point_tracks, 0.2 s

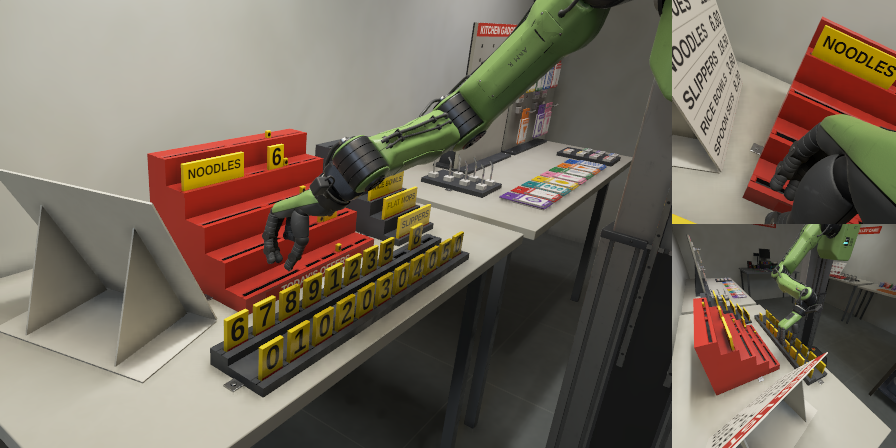R -91 60 941, -22 95 24, -73 -32 60, 19, tips 15 30 124, 24 64 126, 6 64 125, -10 40 66. Base. Camera 526, 7 -93 -36
0: (295.7, 190.4, 0.912)
1: (289.2, 262.2, 0.929)
2: (273.8, 254.0, 0.952)
3: (0.015, 0.030, 0.124)
4: (0.024, 0.064, 0.126)
5: (0.006, 0.064, 0.125)
6: (-0.010, 0.040, 0.066)
base: (0.000, 0.000, 0.000)

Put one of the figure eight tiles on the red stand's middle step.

0: (294.6, 190.7, 0.912)
1: (288.3, 262.5, 0.929)
2: (272.9, 254.3, 0.952)
5: (0.006, 0.063, 0.125)
base: (-0.024, -0.001, 0.067)
